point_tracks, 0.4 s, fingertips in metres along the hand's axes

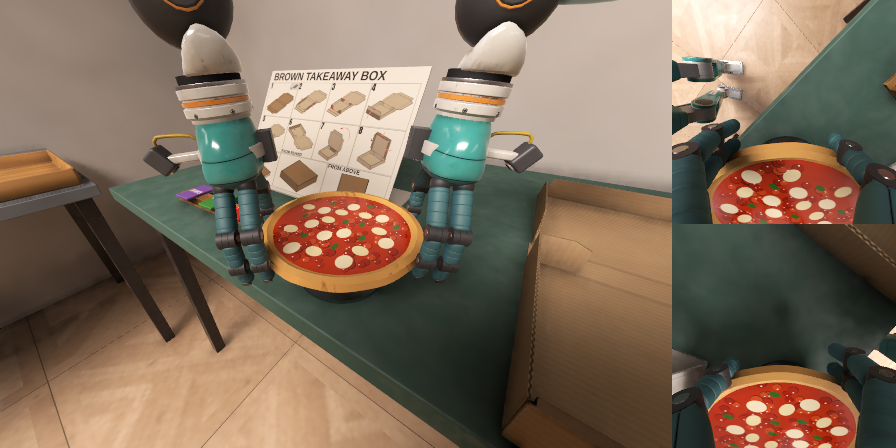R 109 19 303, -10 84 53, -9 52 -85, 96, tips 0 -57 146, 12 56 147, -12 56 147. L -94 22 301, 10 84 53, -10 -52 85, 96, tips 0 57 146, 12 -56 147, -12 -56 146. Base. Head -1 32. Camera 243, 0 -85 -52
0: (452.6, 143.2, 0.239)
1: (410.5, 215.6, 0.352)
2: (430.5, 268.4, 0.254)
3 thumb: (0.000, -0.057, 0.146)
4 index: (0.012, 0.056, 0.147)
5 middle: (-0.012, 0.056, 0.147)
10: (231.4, 145.7, 0.238)
11: (269.1, 217.6, 0.351)
12: (254.0, 271.2, 0.252)
13 thumb: (0.000, 0.057, 0.146)
14 index: (0.012, -0.056, 0.147)
15 middle: (-0.012, -0.056, 0.146)
base: (0.000, 0.000, 0.000)
head: (-0.009, 0.552)

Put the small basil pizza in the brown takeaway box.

0: (449.9, 124.2, 0.230)
1: (406.5, 204.8, 0.342)
2: (426.7, 255.1, 0.245)
5 middle: (-0.012, 0.055, 0.147)
10: (235.3, 126.9, 0.228)
11: (273.9, 207.1, 0.340)
12: (258.8, 257.9, 0.244)
13 thumb: (0.000, 0.055, 0.146)
14 index: (0.012, -0.056, 0.146)
15 middle: (-0.012, -0.055, 0.147)
